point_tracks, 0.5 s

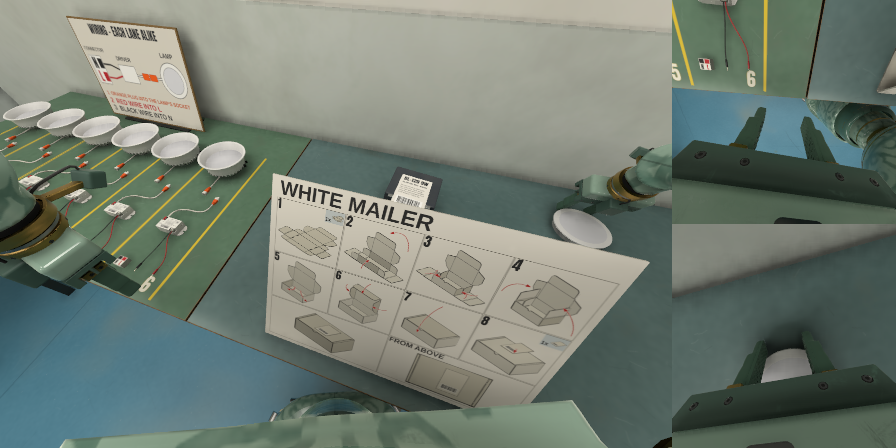R 621 -41 597, 14 28 95, 94 26 -22, 50. L -341 85 356, 0 60 80, 89 36 -27, 50. Base. Camera 471, 0 -60 -80
0: (622.7, 187.5, 0.483)
1: (558.9, 204.0, 0.604)
2: (590.4, 210.5, 0.589)
10: (34.5, 234.5, 0.261)
11: (129.8, 287.8, 0.347)
12: (101.0, 268.6, 0.366)
base: (0.000, 0.000, 0.000)

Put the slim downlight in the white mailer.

0: (629.9, 196.7, 0.463)
1: (562.2, 214.9, 0.582)
2: (594.9, 221.9, 0.567)
10: (34.3, 234.5, 0.260)
11: (129.7, 287.8, 0.347)
12: (100.9, 268.6, 0.366)
